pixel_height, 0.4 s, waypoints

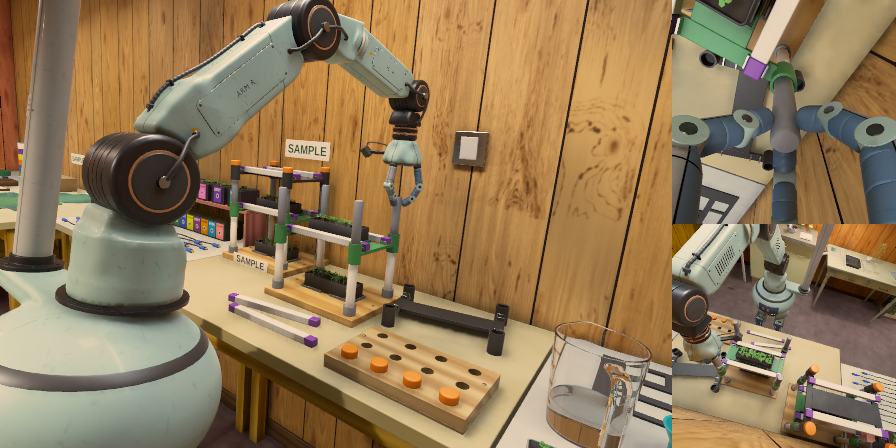R 164 130 1026, 0 100 1, 63 -1 78, 18, tips 0 -17 144, 15 9 145, -14 9 144. Base. Camera 401, 1 19 98, 100 -8 0

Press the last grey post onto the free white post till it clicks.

R402188302500498500580t500457502i537521501m463521502 B500500500
